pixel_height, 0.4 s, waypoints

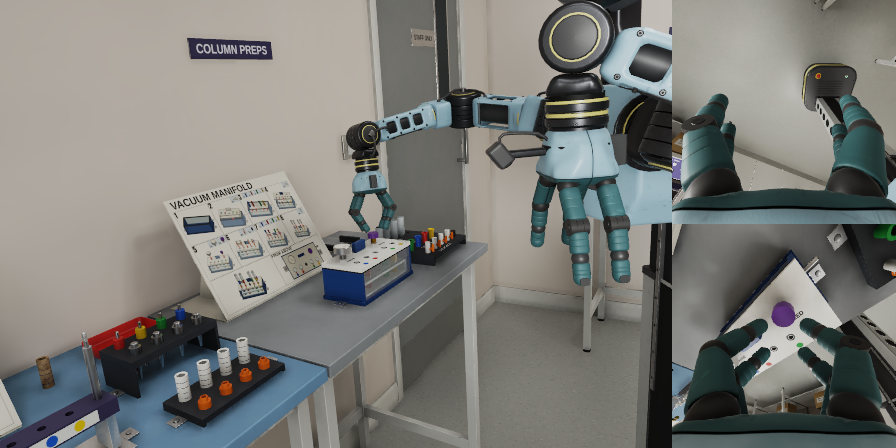R 66 311 1250, 4 99 -16, 98 0 20, 32, tips 19 -24 131, 19 24 131, -19 24 131, -19 -24 131. L 245 185 543, 0 100 0, 5 0 100, 112, tips 19 66 131, 19 -66 131, -19 -66 131, -19 66 131. Base. Camera 451, -2 23 97, 100 9 0

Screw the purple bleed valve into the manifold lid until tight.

R378229122500380500499t500500500i500500500m500500500r500501500 L574250265 B500500500
